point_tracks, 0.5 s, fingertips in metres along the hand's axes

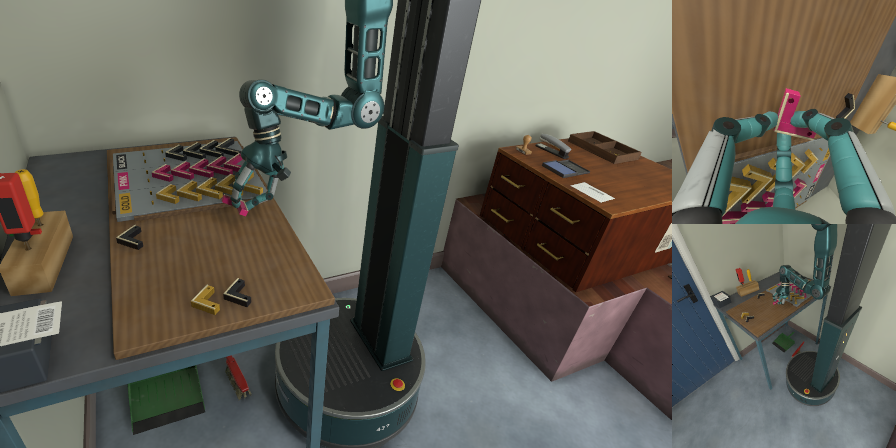R -219 -53 1042, -49 84 25, -86 -41 -30, 16, tips 0 -16 151, 14 8 152, -13 8 152. Base. Camera 1487, 6 -83 -55
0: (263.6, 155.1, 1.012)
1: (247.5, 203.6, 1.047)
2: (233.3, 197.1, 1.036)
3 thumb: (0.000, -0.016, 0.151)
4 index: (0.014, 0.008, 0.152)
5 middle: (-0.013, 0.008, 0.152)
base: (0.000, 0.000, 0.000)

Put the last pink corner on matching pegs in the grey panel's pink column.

0: (225.3, 142.0, 1.040)
1: (209.8, 186.1, 1.089)
2: (204.2, 186.9, 1.070)
3 thumb: (0.000, 0.000, 0.143)
4 index: (-0.009, -0.005, 0.137)
5 middle: (0.009, -0.005, 0.137)
